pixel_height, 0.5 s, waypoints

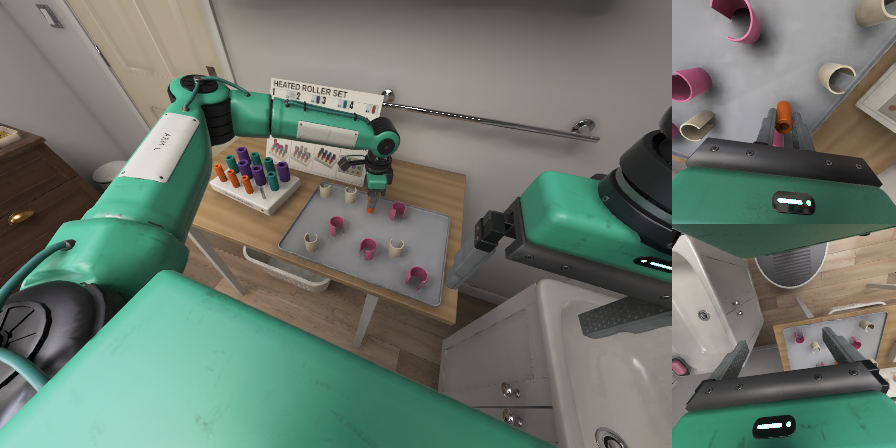R 178 211 81, -1 100 1, -92 -1 38, 110. L 109 489 493, 0 100 0, 4 0 100, 23. Camera 559, 0 77 63, 100 0 0

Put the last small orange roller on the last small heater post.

R522297347 L359175161500500500495
